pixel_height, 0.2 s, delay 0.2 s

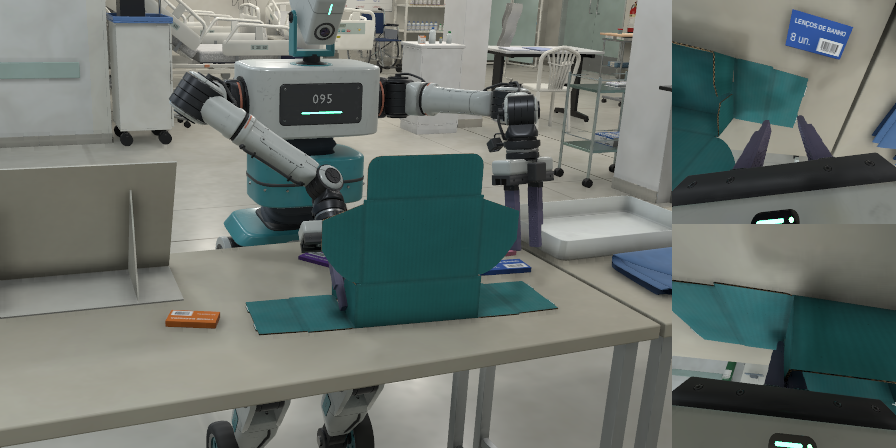R 38 581 1395, 19 71 -68, 96 0 26, 3. L 390 491 1515, 9 98 -19, 81 4 59, 50. Base. Camera 607, 1 29 96, 100 -3 0

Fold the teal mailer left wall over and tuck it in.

R345305019500500500498 L557264067504536491500 B500500500
